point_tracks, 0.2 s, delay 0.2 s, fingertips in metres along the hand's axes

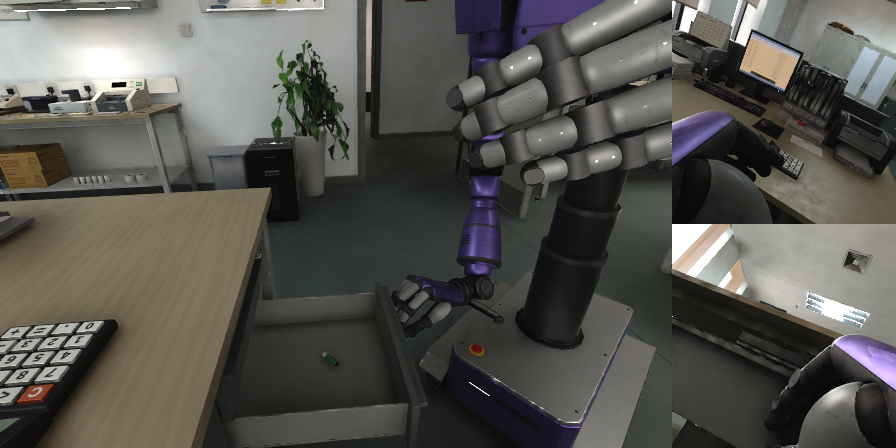R 188 315 986, -74 66 -15, -53 -70 -49, 16, tips 26 60 218, 41 103 219, 11 102 219, -17 71 116, -38 68 104. L 198 -134 362, -61 19 77, 73 -26 63, 168, tips 26 18 216, 37 -182 218, 7 -183 219, -22 -184 213, -49 -181 180. Camera 1141, -3 -90 -44
0: (426.4, 300.8, 1.004)
1: (401.0, 332.2, 0.995)
2: (395.7, 325.7, 0.977)
3 thumb: (0.026, 0.060, 0.218)
4 index: (0.041, 0.103, 0.219)
5 middle: (0.011, 0.102, 0.219)
6 ring: (-0.017, 0.071, 0.116)
7 little: (-0.038, 0.068, 0.104)
10: (668.4, 29.9, 0.270)
11: (544.8, 98.3, 0.422)
12: (477.0, 102.3, 0.303)
13 thumb: (0.026, 0.018, 0.216)
14 index: (0.037, -0.182, 0.218)
15 middle: (0.007, -0.183, 0.219)
16 ring: (-0.022, -0.184, 0.213)
17 little: (-0.049, -0.181, 0.180)

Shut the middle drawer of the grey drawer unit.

0: (393.2, 302.8, 0.998)
1: (367.7, 334.8, 0.990)
2: (361.5, 328.1, 0.971)
4 index: (0.041, 0.103, 0.220)
5 middle: (0.011, 0.105, 0.220)
6 ring: (-0.017, 0.071, 0.115)
7 little: (-0.037, 0.069, 0.104)
10: (667.8, 30.2, 0.270)
11: (544.5, 98.5, 0.422)
12: (476.5, 102.4, 0.303)
